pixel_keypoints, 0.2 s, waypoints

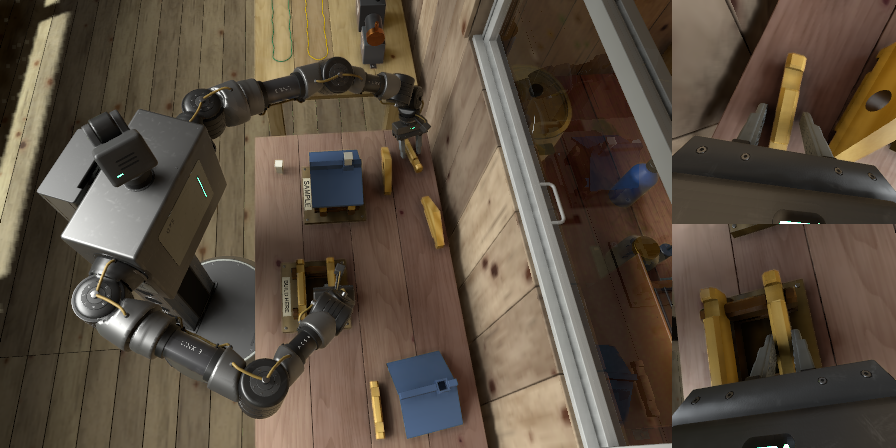R -11 186 1424, -5 -12 99, 100 -7 4, 22. L 260 -250 1697, 13 76 64, -94 29 -15, 47. Base. Camera 1428, 1 -44 -90

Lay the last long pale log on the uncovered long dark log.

R497610501484595500506593501 L572346500569393502577390498 B500500500
